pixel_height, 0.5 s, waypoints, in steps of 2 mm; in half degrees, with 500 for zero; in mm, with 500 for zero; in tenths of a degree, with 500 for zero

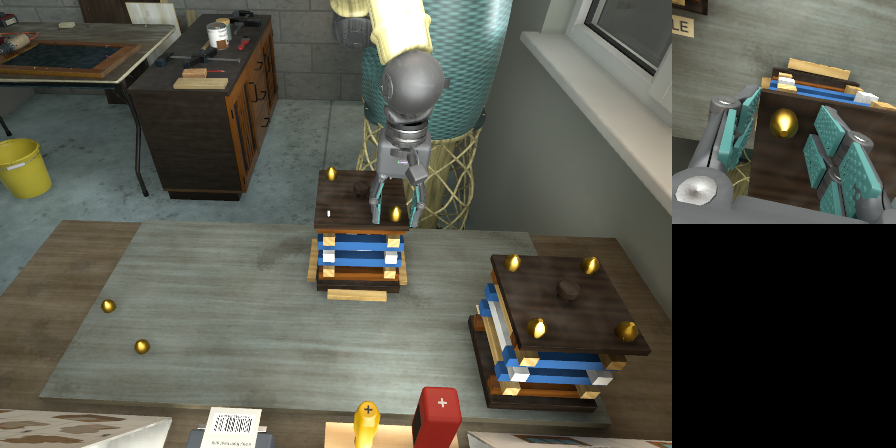R 108 471 565, 0 100 0, -99 0 14, 54. Base. Camera 1514, 0 67 74, 100 0 0

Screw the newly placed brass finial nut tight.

R395208522500435500500 B500500500
